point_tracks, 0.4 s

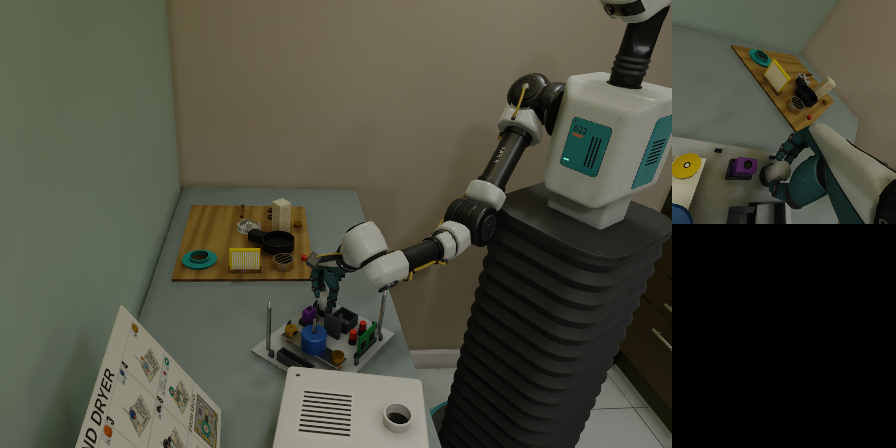R -25 163 1170, -8 87 48, -50 -45 74, 27, tips 15 24 125, 24 66 125, 6 66 125, -10 43 56, -22 42 51. Base. Camera 761, 8 -87 -48
0: (327.8, 250.2, 1.112)
1: (329.1, 301.1, 1.152)
2: (319.1, 289.5, 1.187)
3: (0.015, 0.024, 0.125)
4: (0.024, 0.066, 0.125)
5: (0.006, 0.066, 0.125)
6: (-0.010, 0.043, 0.056)
7: (-0.022, 0.042, 0.051)
base: (0.000, 0.000, 0.000)

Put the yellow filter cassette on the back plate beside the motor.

0: (319.1, 224.2, 1.133)
1: (321.0, 276.2, 1.169)
2: (310.8, 263.4, 1.211)
3: (0.015, 0.022, 0.125)
4: (0.024, 0.073, 0.125)
5: (0.006, 0.073, 0.125)
6: (-0.010, 0.041, 0.064)
7: (-0.021, 0.039, 0.058)
